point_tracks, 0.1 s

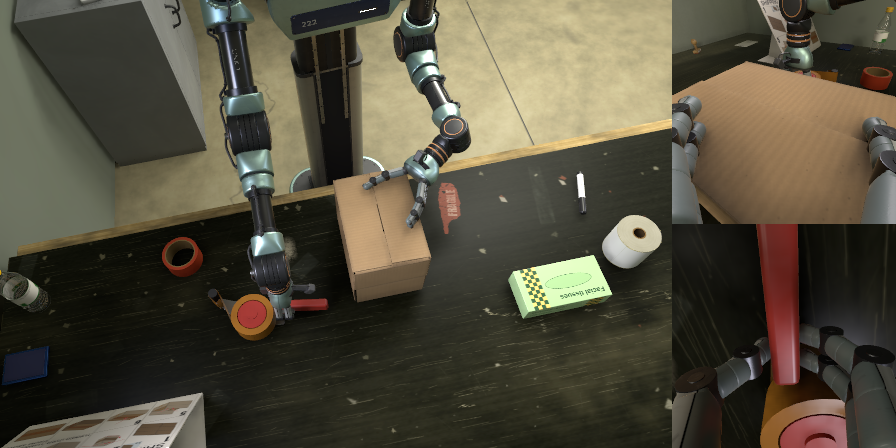R -125 207 1355, 6 47 88, 2 88 -47, 16, tips 0 -16 145, 12 17 146, -12 17 147. L 130 -53 1281, -70 71 -7, -66 -60 45, 126, tips 0 75 145, 12 -74 147, -12 -74 146. Base. Camera 1318, -5 -47 -88
0: (278.9, 287.0, 1.249)
1: (286.3, 297.1, 1.363)
2: (286.0, 310.4, 1.346)
3: (0.000, -0.016, 0.145)
4: (0.012, 0.017, 0.146)
5: (-0.012, 0.017, 0.147)
10: (422.7, 166.6, 1.290)
11: (368.0, 184.2, 1.314)
12: (410.5, 219.4, 1.249)
13: (0.000, 0.075, 0.145)
14: (0.012, -0.074, 0.147)
15: (-0.012, -0.074, 0.146)
base: (0.000, 0.000, 0.000)

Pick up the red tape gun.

0: (274.1, 285.4, 1.239)
1: (284.7, 298.5, 1.349)
2: (284.5, 306.2, 1.339)
3: (0.000, 0.012, 0.131)
4: (0.012, -0.006, 0.137)
5: (-0.012, -0.006, 0.137)
10: (422.6, 167.4, 1.294)
11: (368.2, 185.1, 1.319)
12: (410.5, 220.3, 1.253)
13: (0.000, 0.074, 0.146)
14: (0.012, -0.073, 0.147)
15: (-0.012, -0.076, 0.146)
